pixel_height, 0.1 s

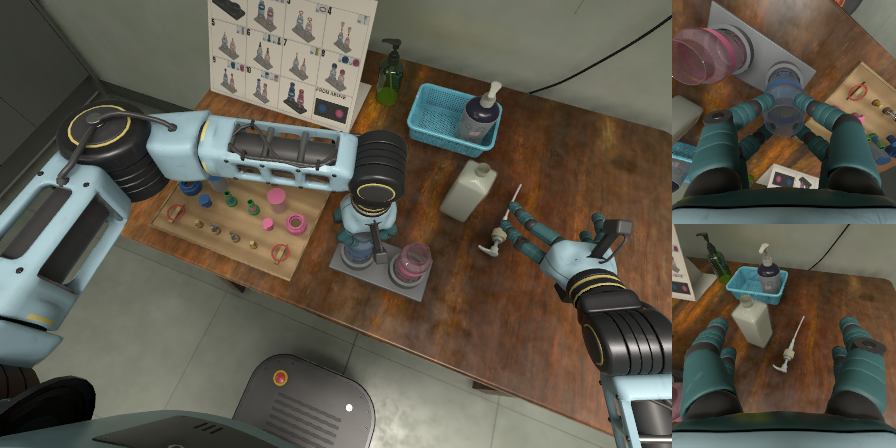R 354 489 225, 13 47 87, 99 0 -15, 112, tips 19 -66 131, 19 66 131, -19 66 131, -19 -66 131. L 52 552 237, 0 100 6, -99 1 -15, 19, tips 19 18 131, 19 -18 130, -19 -17 130, -19 18 130. Base. Camera 711, 1 91 41, 100 -1 0

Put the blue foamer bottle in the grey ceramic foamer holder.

R550222221t500500500i500500500m500500500r500500500 L362230152498500500485t499492498i501513496m501514494r501486495 B500500500
